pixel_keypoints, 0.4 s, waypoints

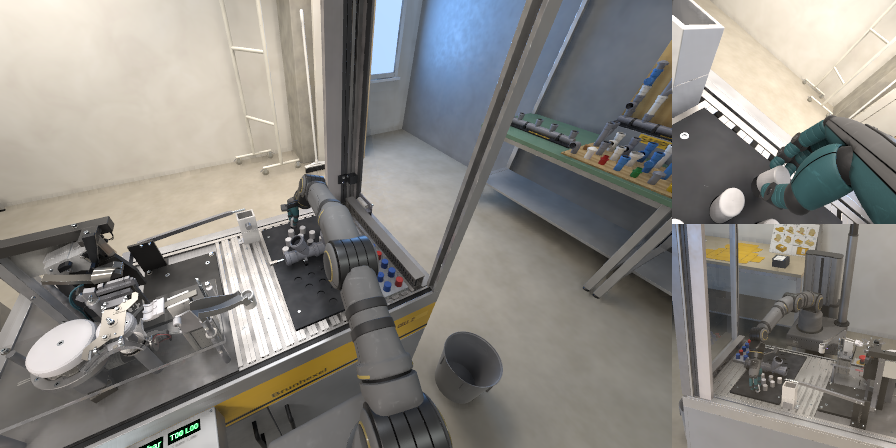R -145 -12 917, -13 80 59, -42 -58 69, 15, tips 13 25 104, 18 52 105, 3 53 105. Base. Camera 619, 0 -76 -65

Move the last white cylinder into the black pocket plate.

R458448503457497508456492498t501505499i499496499m500500500 B500500500
